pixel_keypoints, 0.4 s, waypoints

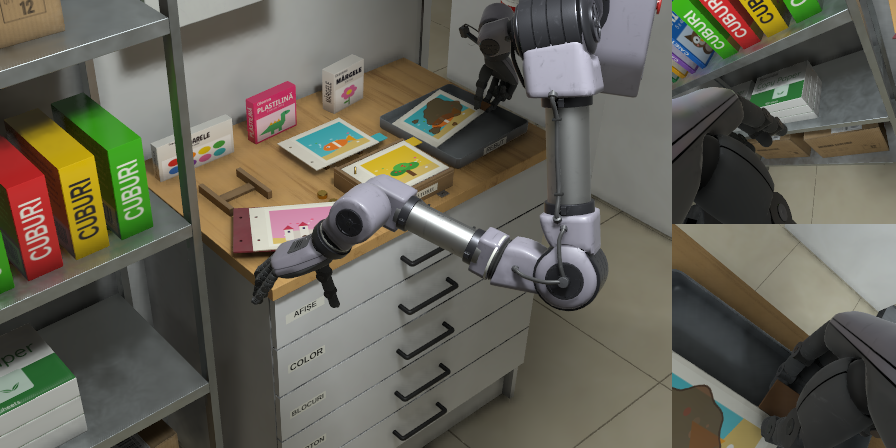R 352 -288 2397, -35 89 30, 64 0 76, 19, tips 15 30 125, 22 64 126, 5 64 125, -11 40 66, -27 38 60. L -59 115 1633, 0 81 59, 95 18 -25, 96, tips 15 12 123, 26 -105 124, 5 -106 125, -16 -106 122, -40 -102 103. Base. Camera 1239, 0 -81 -59

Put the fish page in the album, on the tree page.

R659255496637326500648325501t500497500i500502500m500502500r500500500l500500500 L461517500496614500430593500 B500500500
